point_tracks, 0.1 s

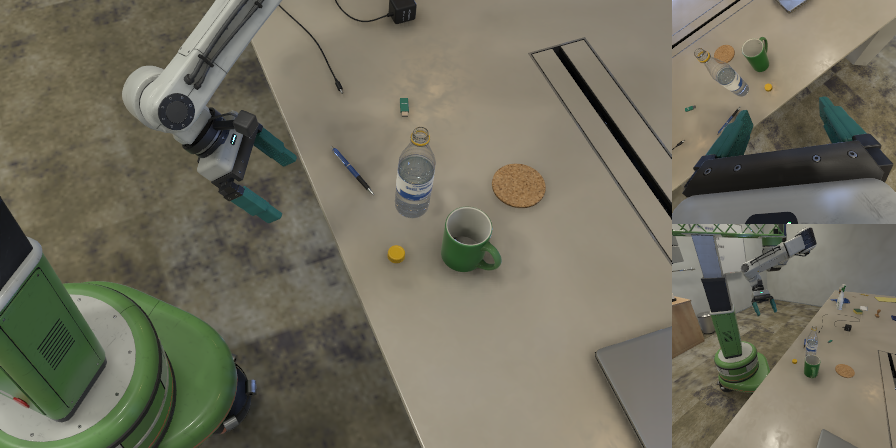R -86 -57 1175, 68 49 54, -17 83 -53, 94. Camera 1233, -1 -54 -84
0: (214.4, 139.6, 1.110)
1: (284.5, 154.2, 1.206)
2: (268.0, 216.2, 1.145)

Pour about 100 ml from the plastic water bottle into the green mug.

0: (234.9, 127.5, 1.156)
1: (303.7, 142.4, 1.247)
2: (287.3, 201.3, 1.185)
